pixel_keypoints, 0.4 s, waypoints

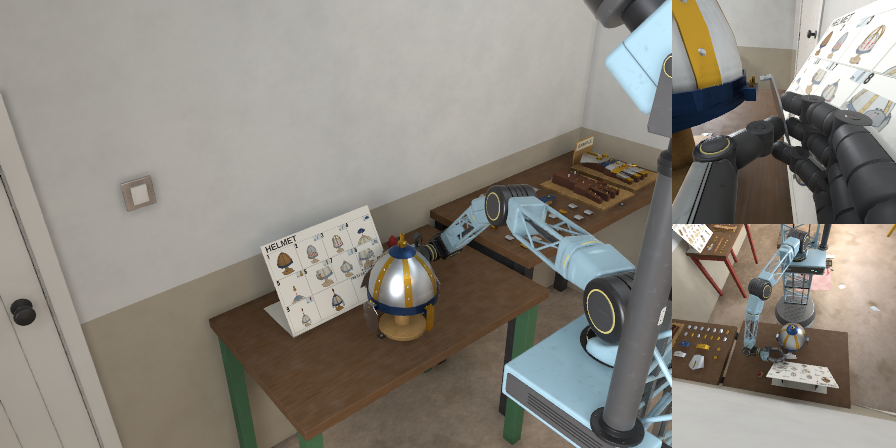R 156 158 1949, -85 30 -43, -52 -39 76, 0, tips 0 -10 175, 30 4 177, 0 9 179, -30 -4 174. Base. Camera 1200, -6 -87 -49

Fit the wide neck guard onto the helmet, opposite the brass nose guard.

R576556495549573497545569497t500515492i500497499m500482492r500500500 B500500500
